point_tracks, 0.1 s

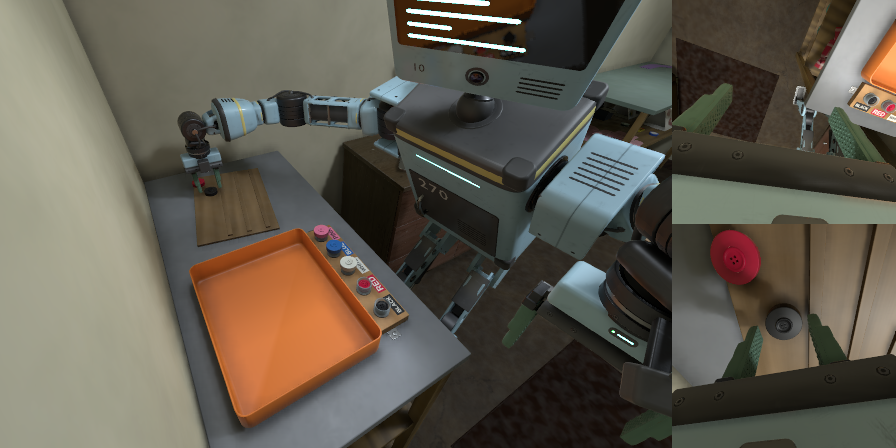R -425 -128 1043, -2 75 66, 87 -30 38, 52. L 244 162 327, -2 76 64, -62 -52 59, 110. Base. Camera 628, 3 -76 -65
0: (198.9, 152.6, 0.965)
1: (197.1, 187.7, 1.030)
2: (219.3, 182.2, 1.057)
10: (642.4, 310.5, 0.250)
11: (508.4, 332.2, 0.366)
12: (641.2, 433.6, 0.289)
base: (0.000, 0.000, 0.000)

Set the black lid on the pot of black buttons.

0: (199.7, 155.3, 0.971)
1: (197.8, 190.0, 1.036)
2: (219.8, 184.5, 1.063)
10: (642.5, 310.4, 0.250)
11: (508.4, 332.1, 0.366)
12: (641.3, 433.5, 0.289)
